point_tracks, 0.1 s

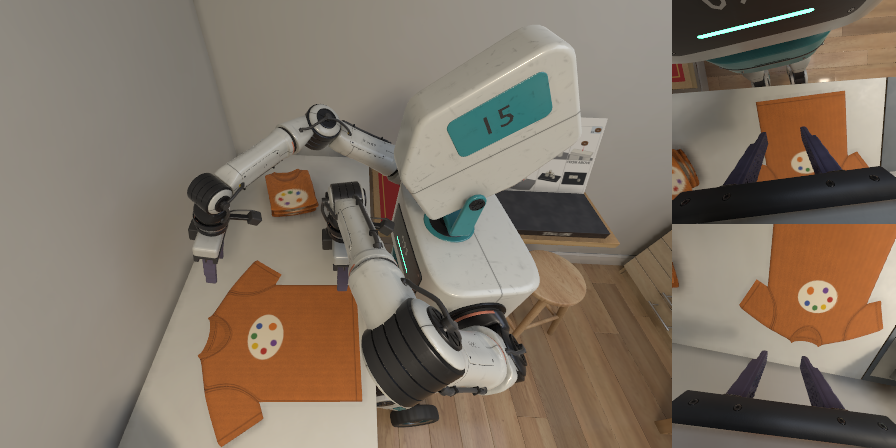R -300 105 762, -26 62 74, 2 77 -64, 60. L 14 122 755, -1 64 76, 2 76 -64, 60. Base. Camera 1675, 1 -64 -77
0: (212.1, 236.8, 0.674)
1: (217.6, 252.0, 0.788)
2: (210.0, 279.7, 0.736)
10: (342.2, 243.9, 0.663)
11: (341.3, 287.6, 0.729)
12: (340.1, 259.1, 0.781)
base: (0.000, 0.000, 0.000)

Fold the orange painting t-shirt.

0: (212.1, 238.2, 0.677)
1: (216.7, 256.3, 0.785)
2: (211.0, 277.1, 0.747)
10: (342.4, 245.0, 0.667)
11: (341.3, 284.4, 0.740)
12: (340.5, 263.4, 0.778)
